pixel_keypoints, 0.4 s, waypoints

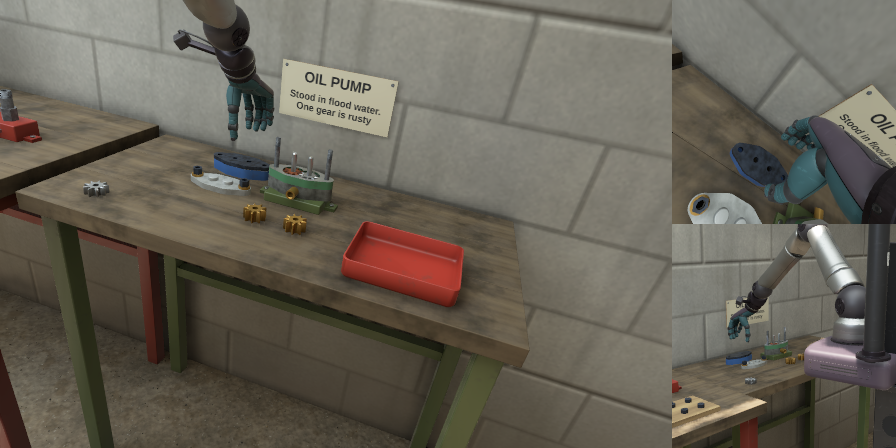R -198 -204 920, -14 87 48, 25 -43 87, 71, tips 15 3 124, 21 90 125, 4 90 126, -13 90 122, -27 91 108. Base. Camera 389, 14 -87 -47

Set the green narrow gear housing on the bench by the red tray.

R444253424431355429447340429t500500500i500501500r500501500l500500500 B500500500
